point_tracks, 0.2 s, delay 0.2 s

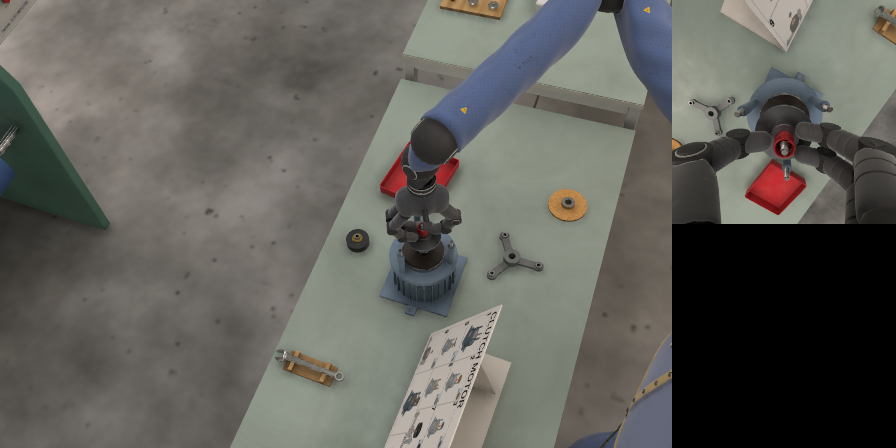R 193 19 1739, 11 54 84, -99 8 8, 26, tips 0 -26 159, 15 22 160, -15 23 160. Base. Camera 1700, -11 -54 -84
0: (421.2, 201.2, 1.638)
1: (432.6, 230.7, 1.737)
2: (411.8, 232.3, 1.740)
3: (0.000, -0.026, 0.159)
4: (0.015, 0.022, 0.160)
5: (-0.015, 0.023, 0.160)
base: (0.000, 0.000, 0.000)

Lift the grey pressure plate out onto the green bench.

0: (421.6, 186.8, 1.599)
1: (430.0, 218.0, 1.698)
2: (415.5, 219.2, 1.701)
3: (0.000, -0.011, 0.150)
4: (0.015, 0.008, 0.153)
5: (-0.015, 0.009, 0.154)
